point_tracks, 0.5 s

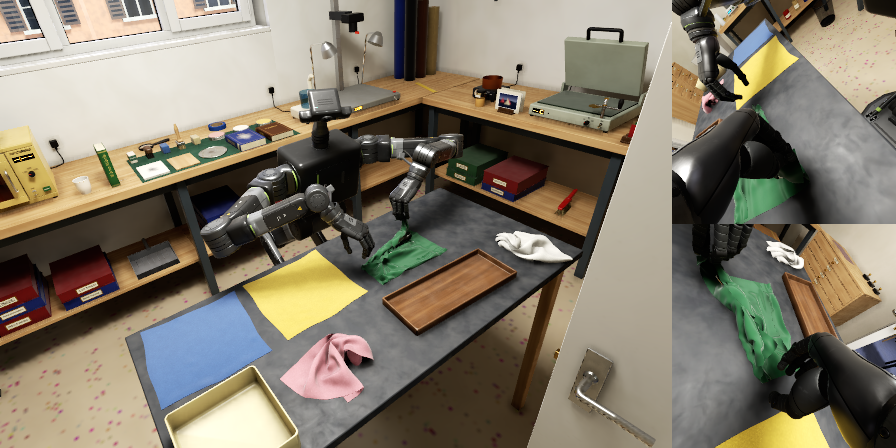R 66 82 1246, 8 84 54, 99 2 -17, 31, tips 15 24 125, 21 70 125, 4 70 125, -13 71 122, -28 73 109. L 223 -33 1408, 7 84 54, 80 -37 47, 0, tips 12 -50 121, 21 -44 124, 1 -52 126, -12 -47 122, -28 -49 110. Base. Camera 823, -8 -84 -54
0: (354.1, 216.6, 1.181)
1: (348.0, 249.0, 1.250)
2: (364.4, 249.4, 1.241)
3: (0.015, 0.024, 0.125)
4: (0.021, 0.070, 0.125)
5: (0.004, 0.070, 0.125)
6: (-0.013, 0.071, 0.122)
7: (-0.028, 0.073, 0.109)
10: (398.9, 183.3, 1.343)
11: (400.5, 212.6, 1.412)
12: (396.3, 214.7, 1.403)
13: (0.012, -0.050, 0.121)
14: (0.021, -0.044, 0.124)
15: (0.001, -0.052, 0.126)
16: (-0.012, -0.047, 0.122)
17: (-0.028, -0.049, 0.110)
base: (0.000, 0.000, 0.000)

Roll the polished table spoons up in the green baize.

0: (349.1, 215.4, 1.176)
1: (344.0, 246.2, 1.252)
2: (358.6, 250.2, 1.229)
4: (0.021, 0.069, 0.126)
6: (-0.013, 0.070, 0.122)
10: (394.1, 184.8, 1.365)
11: (395.8, 213.6, 1.435)
12: (391.7, 215.6, 1.426)
13: (0.019, -0.075, 0.107)
14: (0.018, -0.029, 0.115)
15: (0.005, -0.041, 0.120)
17: (-0.028, -0.050, 0.109)
